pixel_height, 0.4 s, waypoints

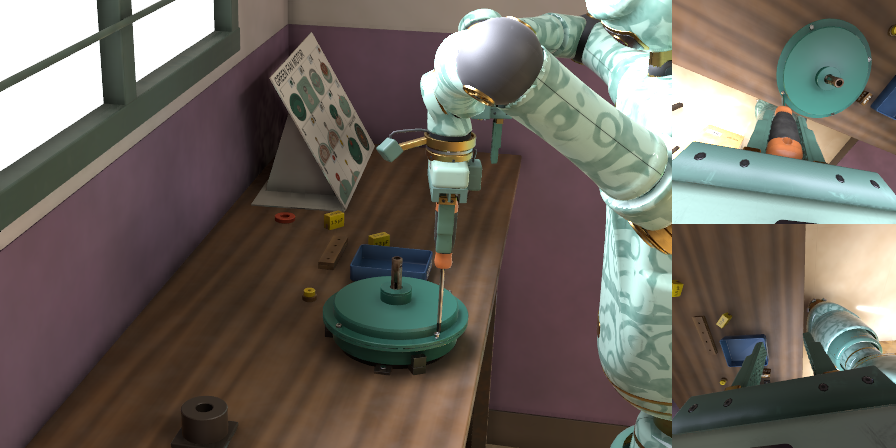R 251 610 1857, 0 100 0, 100 0 -4, 52. L 156 596 1442, -2 100 -1, 3 1 100, 31. Base. Camera 801, 0 37 93, 100 -1 0

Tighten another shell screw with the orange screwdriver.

R475154191 L440242199501449501491 B500500500
